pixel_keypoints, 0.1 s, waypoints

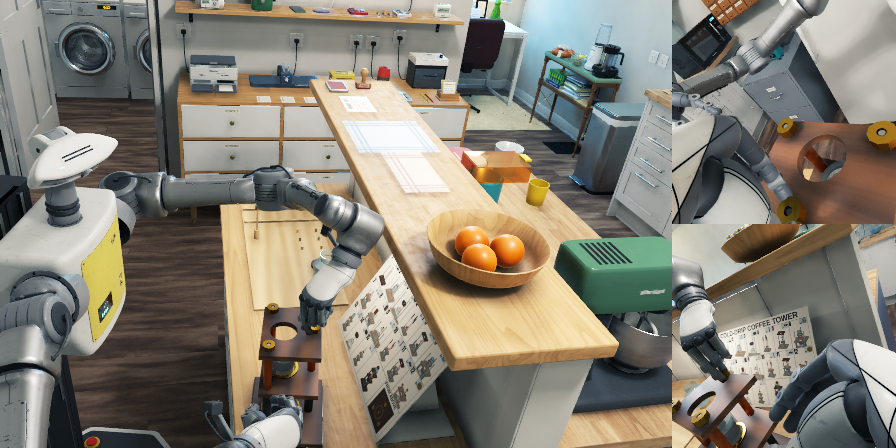R -122 317 1021, -31 -1 95, 95 -9 31, 19, tips 16 33 134, 25 69 135, 6 68 135, -11 69 131. L -45 212 1242, -9 86 50, 62 -34 71, 10, tips 16 -32 134, 17 -68 135, 7 -49 68, -11 -47 60. Base. Camera 1888, 8 -86 -50

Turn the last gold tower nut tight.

R444806500416775499441768501t500500500i500500500m500500500r500500500 L481579499480645499474653502t500501500i500500499m500500500r500500500 B500500500
